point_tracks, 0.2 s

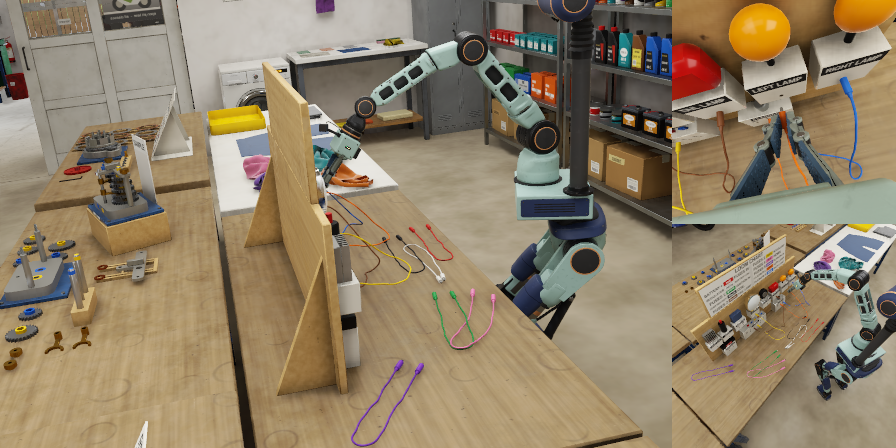R -47 -113 2192, -48 85 20, -20 -32 93, 10. Base. Camera 855, -10 -93 -34
0: (338.6, 152.6, 2.169)
1: (320.7, 187.9, 2.178)
2: (318.9, 185.2, 2.207)
base: (0.000, 0.000, 0.000)

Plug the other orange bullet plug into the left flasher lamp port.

0: (334.0, 153.3, 2.171)
1: (315.7, 188.1, 2.185)
2: (314.6, 186.3, 2.204)
